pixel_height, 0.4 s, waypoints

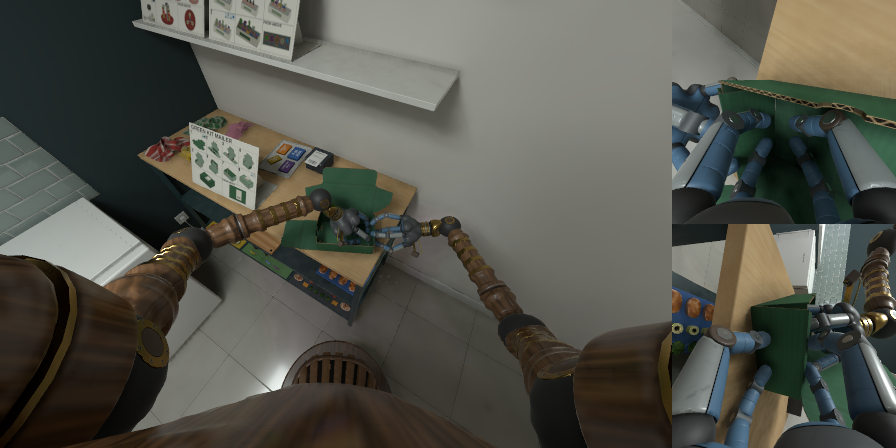R 172 805 510, -95 29 7, -16 -68 72, 69, tips 0 -40 179, 45 13 179, 9 49 181, -40 -1 178. L 109 829 514, 59 81 -3, -61 41 -67, 40, tips 0 23 178, 33 -7 181, 3 -36 183, -25 0 179. Base. Head 5 55. Camera 858, 0 82 57, 100 0 0

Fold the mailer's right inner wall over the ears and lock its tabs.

R375234049500500498483t500501500i484479496m484477492r491501503 L360236025500500500509t500514506i505500501m499505498r497503502 B500500500
